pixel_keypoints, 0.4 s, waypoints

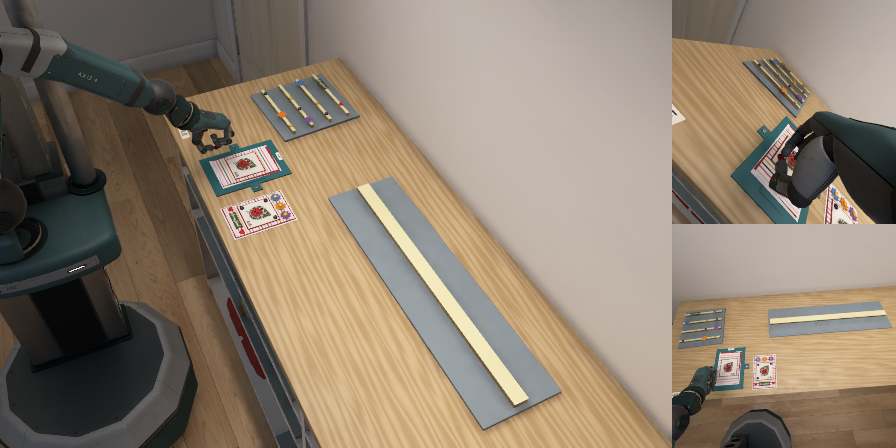R -286 -176 1556, -1 68 73, 84 -39 37, 1, tips 17 34 106, 18 57 108, 7 44 68. Base. Camera 1063, 0 -68 -73

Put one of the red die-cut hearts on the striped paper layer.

R375333505379395505385393504t500501499i500499499m500500500 B500500501
